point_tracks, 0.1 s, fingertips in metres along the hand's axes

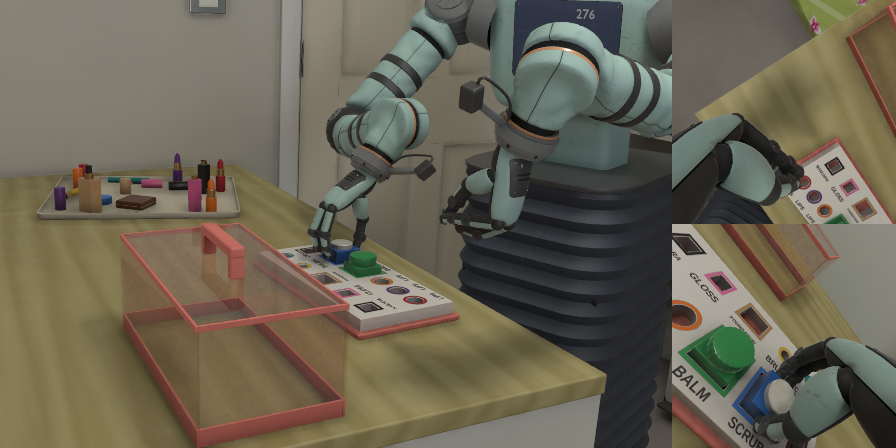R 8 35 1188, -4 95 31, -86 12 -50, 36, tips 13 15 105, 20 63 105, 6 63 105. L 128 -7 891, -61 27 74, -30 -95 9, 0, tips 10 -34 103, 19 -39 104, 3 -41 105. Base. Camera 1195, 4 -96 -27
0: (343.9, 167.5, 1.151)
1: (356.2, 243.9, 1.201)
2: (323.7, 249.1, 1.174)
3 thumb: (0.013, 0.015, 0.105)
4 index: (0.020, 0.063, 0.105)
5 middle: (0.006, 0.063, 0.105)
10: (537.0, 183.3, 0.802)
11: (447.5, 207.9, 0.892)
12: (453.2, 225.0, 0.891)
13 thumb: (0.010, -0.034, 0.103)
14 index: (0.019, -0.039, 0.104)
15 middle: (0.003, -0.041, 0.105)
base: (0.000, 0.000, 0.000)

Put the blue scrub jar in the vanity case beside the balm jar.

0: (343.5, 171.3, 1.152)
1: (351.7, 248.1, 1.199)
2: (327.8, 252.0, 1.179)
3 thumb: (0.014, 0.023, 0.103)
4 index: (0.020, 0.060, 0.104)
5 middle: (0.005, 0.059, 0.104)
10: (537.0, 183.1, 0.803)
11: (447.5, 207.8, 0.892)
12: (453.2, 224.9, 0.891)
13 thumb: (0.011, -0.037, 0.103)
14 index: (0.018, -0.040, 0.104)
15 middle: (0.003, -0.041, 0.104)
